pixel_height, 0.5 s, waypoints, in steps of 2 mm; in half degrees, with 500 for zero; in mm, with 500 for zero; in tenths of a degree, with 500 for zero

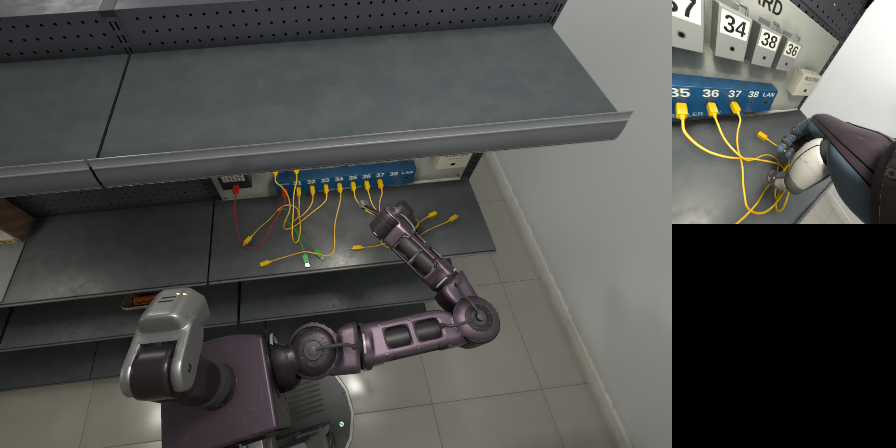R 154 815 494, -12 96 24, 74 -7 67, 25, tips 12 20 104, 17 58 106, 3 58 105, -10 59 102, -23 60 92. Base. Camera 2001, -1 87 50, 100 1 0

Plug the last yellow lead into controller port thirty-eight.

R390216593501501501499t501500499i500500500m500498500l500500500 B489435500
